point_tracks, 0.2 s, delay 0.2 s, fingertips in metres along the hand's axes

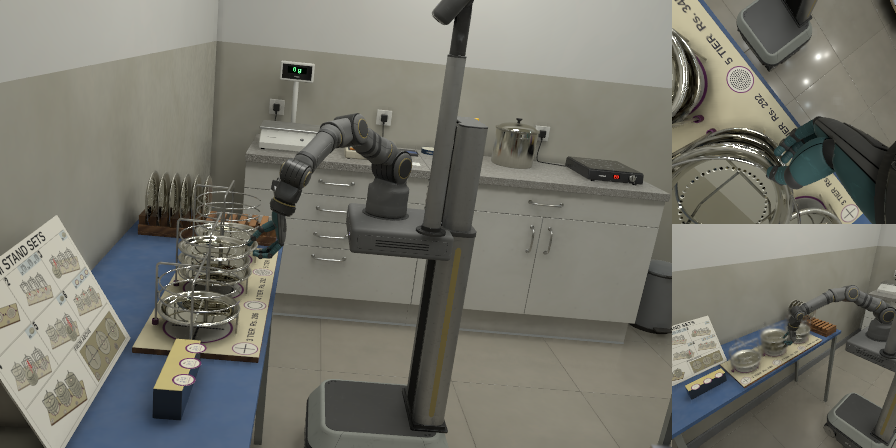R -206 59 1686, -85 52 4, 51 82 25, 15, tips 13 26 105, 18 53 105, 4 53 105. Base. Camera 1511, 10 -95 -29
0: (293.6, 221.6, 1.681)
1: (249.2, 240.7, 1.682)
2: (256.7, 252.0, 1.690)
3 thumb: (0.013, 0.026, 0.105)
4 index: (0.018, 0.053, 0.105)
5 middle: (0.004, 0.053, 0.105)
base: (0.000, 0.000, 0.000)

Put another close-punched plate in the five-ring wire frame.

0: (310.4, 206.0, 1.683)
1: (265.7, 222.8, 1.694)
2: (272.4, 234.8, 1.696)
3 thumb: (0.012, 0.025, 0.105)
